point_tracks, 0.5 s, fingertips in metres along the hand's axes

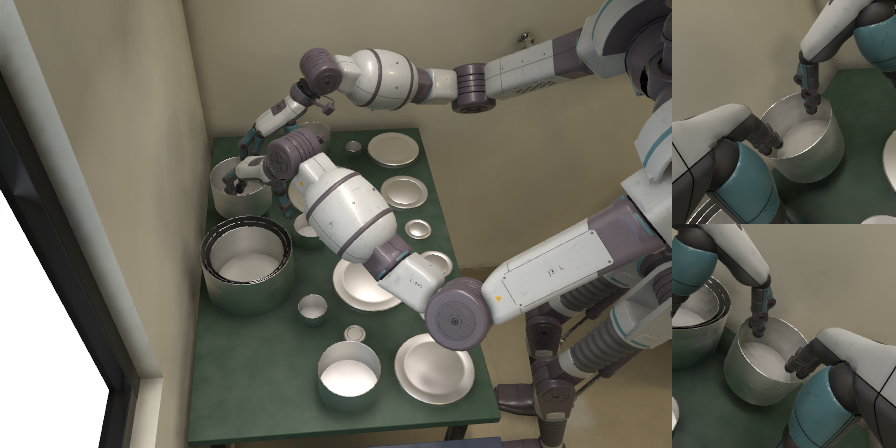R -147 -162 1522, -1 71 70, -98 14 -16, 119, tips 21 -14 152, 30 130 154, 7 132 154. L -172 -53 1420, 0 65 76, 86 39 -33, 119, tips 21 14 152, 30 -130 154, 7 -131 154. Base. Camera 1141, 0 -69 -72
0: (273.6, 118.2, 1.438)
1: (303.7, 154.9, 1.533)
2: (248.4, 161.7, 1.511)
3 thumb: (0.021, -0.014, 0.152)
4 index: (0.030, 0.130, 0.154)
5 middle: (0.007, 0.132, 0.154)
10: (256.2, 162.7, 1.329)
11: (286.0, 211.5, 1.397)
12: (236.9, 189.2, 1.443)
13 thumb: (0.021, 0.014, 0.152)
14 index: (0.030, -0.130, 0.154)
15 middle: (0.007, -0.131, 0.154)
base: (0.000, 0.000, 0.000)

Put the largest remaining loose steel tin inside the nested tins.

0: (282.0, 91.8, 1.375)
1: (313.0, 134.3, 1.464)
2: (254.8, 135.9, 1.454)
5 middle: (0.001, 0.125, 0.155)
10: (255.0, 137.2, 1.264)
11: (284.5, 191.6, 1.328)
12: (236.7, 165.5, 1.381)
13 thumb: (0.021, 0.013, 0.152)
15 middle: (0.000, -0.125, 0.155)
